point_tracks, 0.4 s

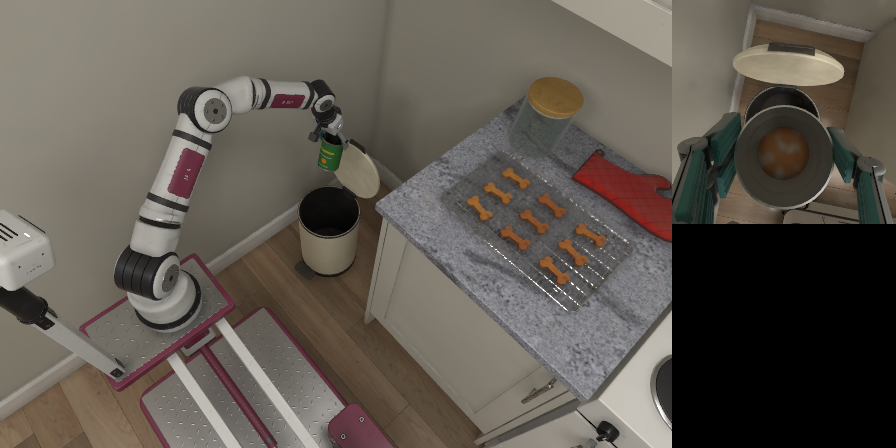R -4 -275 1524, 17 32 93, 79 52 -33, 74. Camera 1872, 2 -53 -85
0: (327.1, 119.2, 1.412)
1: (322.7, 132.1, 1.539)
2: (345.3, 145.4, 1.509)

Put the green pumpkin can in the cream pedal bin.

0: (327.6, 137.2, 1.479)
1: (324.0, 149.0, 1.604)
2: (343.6, 160.6, 1.577)
